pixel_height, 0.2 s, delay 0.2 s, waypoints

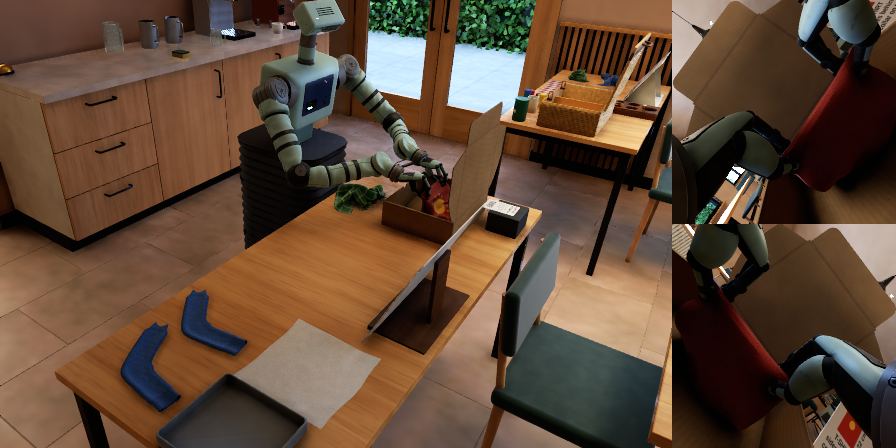R 338 858 1689, 50 80 -34, 76 -59 -27, 3, tips 13 26 104, 18 41 105, 3 42 106. L 412 859 1798, 49 80 -34, -53 58 62, 3, tips 13 -27 105, 18 -42 105, 3 -42 107. Base. Camera 968, 1 50 87, 100 -2 0

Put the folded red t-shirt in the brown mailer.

R424196105503500505497t505537481i495475485m501487491 L440183105504500506498t505463480i496526485m501514491 B500501500
